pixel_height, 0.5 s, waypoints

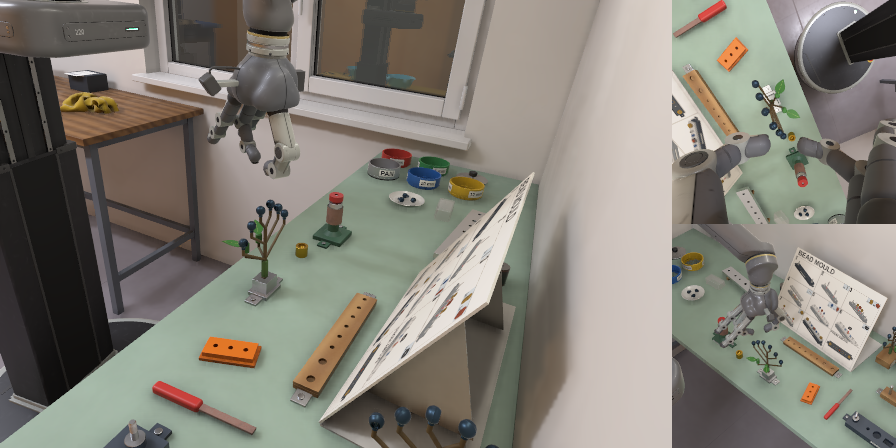R -98 258 682, -4 100 5, -61 -6 79, 31, tips 0 -29 158, 30 122 160, 0 26 160, -30 125 157. Camera 494, 4 46 89, 100 -9 0

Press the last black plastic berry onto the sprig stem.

R250149259500500501500t500500500i500504496m500500500r500500500
